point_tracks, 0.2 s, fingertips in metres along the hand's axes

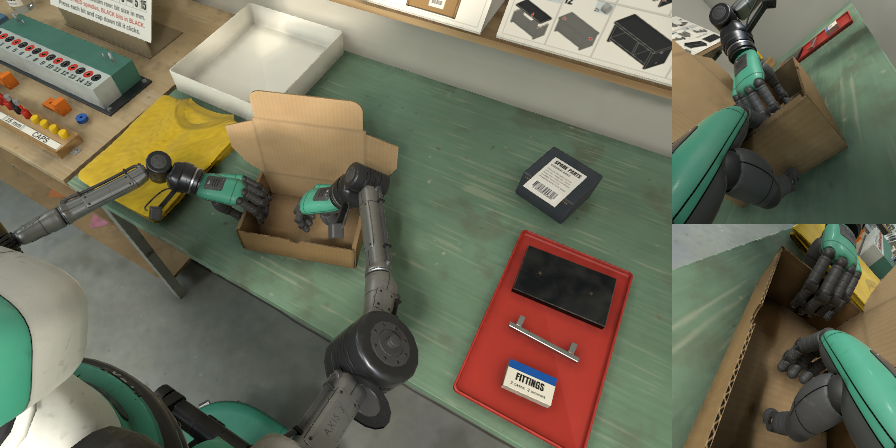R -35 12 983, 6 55 83, -92 -29 26, 44, tips 14 17 124, 21 76 125, 4 77 125, -13 77 121, -27 79 109. L -183 -11 1004, 49 54 68, -85 12 51, 16, tips 16 -36 122, 21 -66 123, 4 -66 125, -13 -68 120, -28 -85 109. Base. Camera 838, -6 -56 -83
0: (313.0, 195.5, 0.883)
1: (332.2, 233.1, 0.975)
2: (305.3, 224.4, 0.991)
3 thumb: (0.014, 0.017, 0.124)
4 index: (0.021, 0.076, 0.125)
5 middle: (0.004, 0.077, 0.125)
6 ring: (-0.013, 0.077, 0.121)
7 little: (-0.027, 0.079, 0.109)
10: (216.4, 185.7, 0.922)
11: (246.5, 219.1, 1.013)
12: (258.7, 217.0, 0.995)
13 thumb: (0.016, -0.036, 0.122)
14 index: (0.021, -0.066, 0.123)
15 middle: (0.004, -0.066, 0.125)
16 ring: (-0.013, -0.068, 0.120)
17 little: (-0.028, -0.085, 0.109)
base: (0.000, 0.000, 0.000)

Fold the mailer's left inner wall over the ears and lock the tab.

0: (314.7, 198.8, 0.893)
1: (330.2, 235.0, 0.987)
2: (309.8, 228.3, 0.999)
3 thumb: (0.017, 0.021, 0.124)
4 index: (0.021, 0.074, 0.125)
6 ring: (-0.012, 0.077, 0.121)
7 little: (-0.028, 0.079, 0.109)
10: (219.5, 190.8, 0.939)
11: (248.8, 224.4, 1.028)
12: (259.9, 222.5, 1.011)
13 thumb: (0.016, -0.037, 0.122)
14 index: (0.022, -0.065, 0.124)
15 middle: (0.004, -0.070, 0.125)
16 ring: (-0.013, -0.071, 0.121)
17 little: (-0.027, -0.081, 0.110)
